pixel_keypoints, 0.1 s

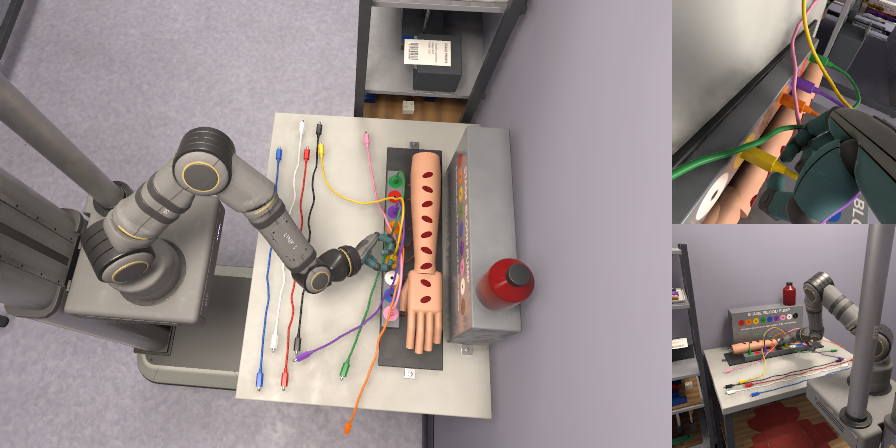R 133 74 1054, 86 37 35, 25 -91 34, 6, tips 15 26 90, 15 53 91, 5 36 61. Base. Camera 1901, -1 -35 -94

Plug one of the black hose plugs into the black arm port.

R507516494551551496554538494t500500500i500500500m500500502 B500500500
